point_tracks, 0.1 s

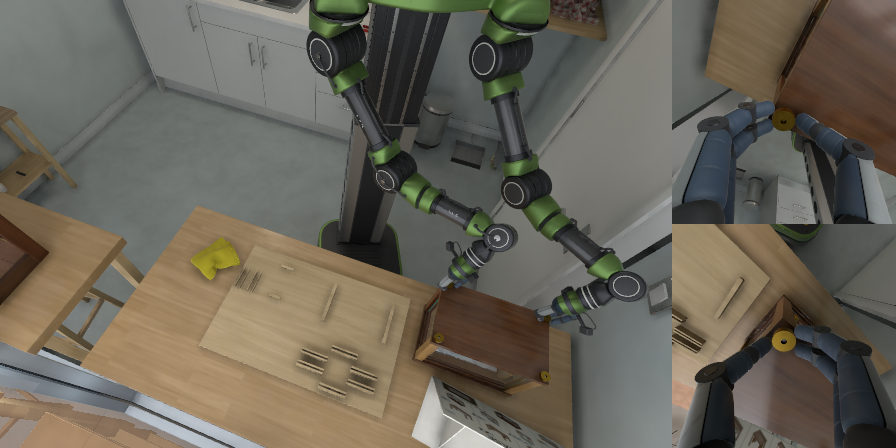R 348 183 1068, -6 55 83, 88 -36 31, 24, tips 0 -22 144, 12 20 146, -12 19 146. L 622 275 1028, -6 55 83, -100 1 -8, 23, tips 0 21 143, 12 -19 146, -12 -18 147. Base. Camera 2038, 6 -55 -83
0: (463.9, 265.3, 0.968)
1: (443.7, 286.0, 1.061)
2: (454.9, 280.1, 1.075)
3: (0.000, -0.022, 0.144)
4: (0.012, 0.020, 0.146)
5: (-0.012, 0.019, 0.146)
10: (572.5, 301.9, 0.928)
11: (540.1, 316.9, 1.027)
12: (553.9, 316.5, 1.030)
13: (0.000, 0.021, 0.143)
14: (0.012, -0.019, 0.146)
15: (-0.012, -0.018, 0.147)
base: (0.000, 0.000, 0.000)

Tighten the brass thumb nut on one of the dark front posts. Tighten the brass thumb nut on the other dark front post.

0: (463.9, 265.3, 0.969)
1: (443.3, 286.3, 1.062)
2: (455.2, 279.7, 1.077)
3: (0.000, -0.023, 0.145)
4: (0.012, 0.022, 0.147)
5: (-0.012, 0.022, 0.147)
10: (572.8, 301.6, 0.928)
11: (540.3, 316.8, 1.026)
12: (554.0, 316.1, 1.030)
14: (0.012, -0.018, 0.146)
15: (-0.012, -0.017, 0.146)
